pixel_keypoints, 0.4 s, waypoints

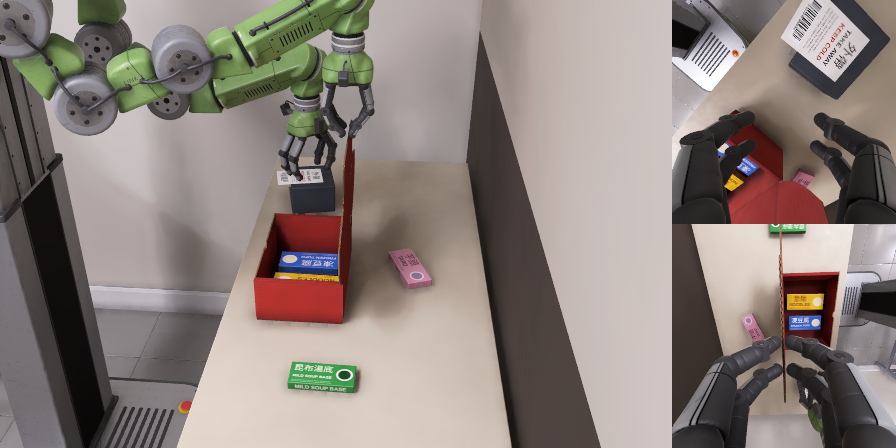R 22 -185 1375, 0 86 52, -100 -5 8, 3, tips 18 -10 147, 18 9 146, -18 10 147, -18 -10 147. L -64 -132 1692, 0 85 52, 76 -34 55, 65, tips 18 41 146, 18 -40 146, -18 -41 146, -18 40 146. Base. Camera 929, 0 -86 -52

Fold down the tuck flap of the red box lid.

R510270504514361504504360504t500506500i500496500m500495500r500505500 L482337504496403500469414507t500495500i500504500m500505500r500496500 B500500500
